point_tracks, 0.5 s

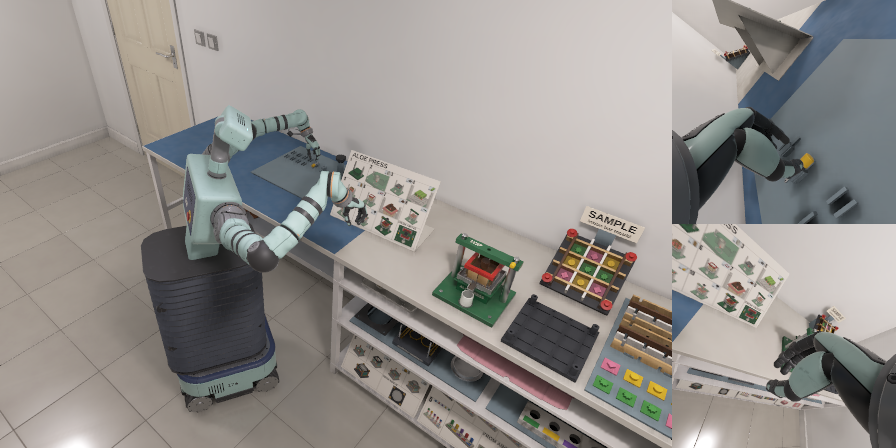R 58 -7 1538, -3 80 60, 90 -24 36, 17, tips 13 24 105, 20 54 105, 5 54 105. L -114 -332 2355, -3 79 61, -77 -40 49, 16, tips 13 -20 104, 13 -60 105, 5 -37 62. Base. Camera 1240, 3 -79 -61
0: (354.8, 190.2, 1.466)
1: (347.6, 222.2, 1.532)
2: (357.8, 219.5, 1.545)
3: (0.013, 0.024, 0.105)
4: (0.020, 0.054, 0.105)
5: (0.005, 0.054, 0.105)
10: (312.3, 135.2, 2.283)
11: (309.6, 155.7, 2.364)
12: (315.0, 158.1, 2.347)
13: (0.013, -0.020, 0.104)
14: (0.013, -0.060, 0.105)
15: (0.005, -0.037, 0.062)
base: (0.000, 0.000, 0.000)

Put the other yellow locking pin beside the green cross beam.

0: (354.8, 190.3, 1.466)
1: (347.6, 222.3, 1.531)
2: (357.8, 219.6, 1.545)
10: (312.1, 142.9, 2.309)
11: (309.4, 162.8, 2.391)
12: (314.7, 165.3, 2.373)
